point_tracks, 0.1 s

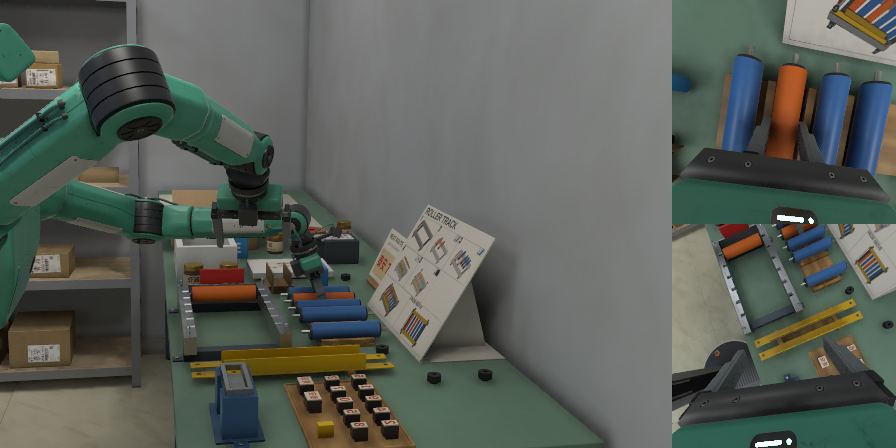R -153 31 1522, -1 74 68, 100 3 -1, 110. L -36 184 2061, 30 92 24, 21 18 -96, 37. Base. Camera 600, 3 -98 -19
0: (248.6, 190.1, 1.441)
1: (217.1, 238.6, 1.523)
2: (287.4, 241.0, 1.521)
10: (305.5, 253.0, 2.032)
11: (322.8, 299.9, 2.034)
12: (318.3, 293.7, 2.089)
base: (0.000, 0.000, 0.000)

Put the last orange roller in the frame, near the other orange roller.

10: (305.4, 250.0, 2.030)
11: (321.2, 295.0, 2.050)
12: (319.5, 292.8, 2.070)
